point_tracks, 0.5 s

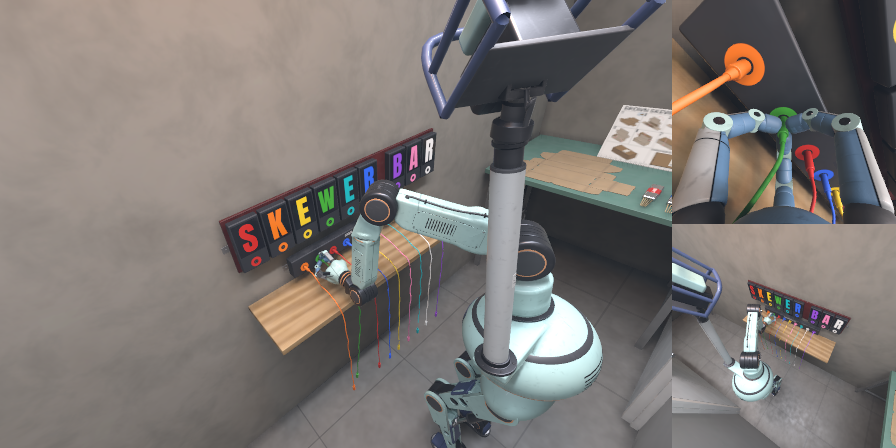R -60 137 1228, -61 -37 70, 62 -77 13, 7, tips 0 -12 131, 9 5 132, -10 5 131. Base. Camera 1661, -10 -82 -56
0: (338.4, 272.5, 1.143)
1: (317.5, 260.5, 1.226)
2: (321.7, 255.2, 1.229)
3: (0.000, -0.012, 0.131)
4: (0.009, 0.005, 0.132)
5: (-0.010, 0.005, 0.131)
base: (0.000, 0.000, 0.000)

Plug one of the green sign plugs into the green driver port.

0: (338.6, 272.6, 1.143)
1: (316.7, 261.8, 1.225)
2: (322.9, 254.1, 1.230)
3: (0.000, 0.010, 0.110)
4: (-0.019, -0.011, 0.097)
5: (0.018, -0.011, 0.098)
